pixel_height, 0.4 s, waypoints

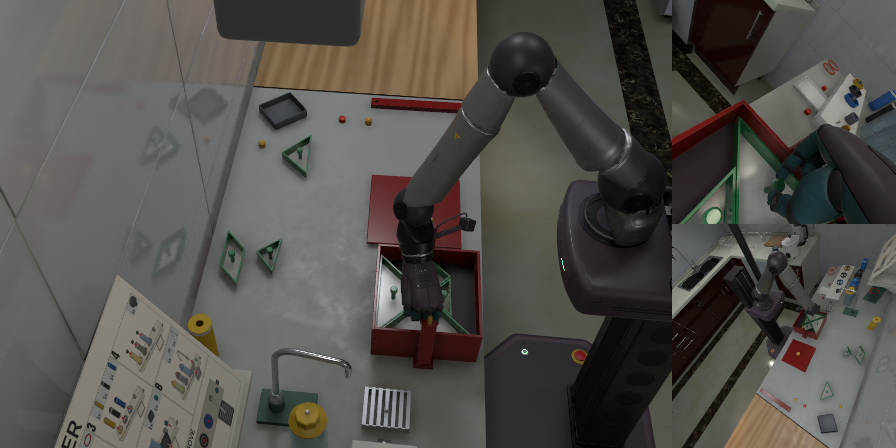R 173 1275 837, 0 100 0, 16 0 -99, 5, tips 16 33 124, 16 60 125, 7 45 62, -11 43 56, -22 42 51. Base. Camera 1363, 0 76 65, 100 0 0

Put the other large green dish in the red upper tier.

R427307122500500500505t500495500i500504500m500499503r500498502l500499502 B500500500
